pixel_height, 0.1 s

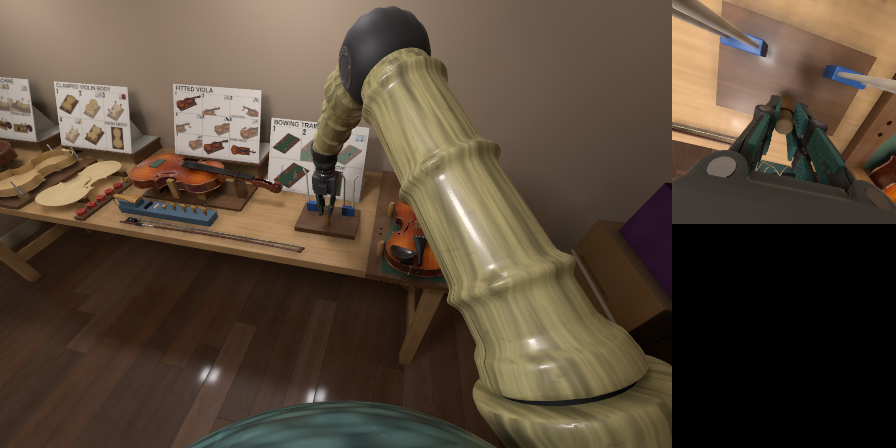R -35 629 756, 0 100 -1, 98 0 -21, 18. Base. Head -5 43. Camera 706, 0 68 73, 100 0 0

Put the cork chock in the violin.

R325207079500500500482
